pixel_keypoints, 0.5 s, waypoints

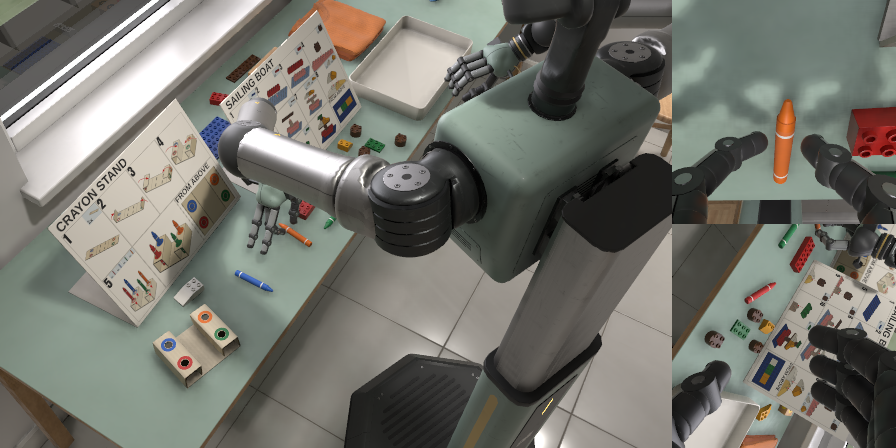R 291 -319 1607, -77 49 41, -57 -25 -78, 56, tips 0 -48 145, 23 26 146, 0 26 147, -23 27 147. L -118 0 1641, 21 73 65, 62 -61 49, 23, tips 0 21 145, 23 -101 131, 0 -19 147, -23 -102 130. Base. Camera 1336, 3 -61 -79

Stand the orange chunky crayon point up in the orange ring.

R666252500628305498616288502i500500499m500500500r500500500 L438447508455497506446511508t500500500i500498498m500500500r500498499 B500500500
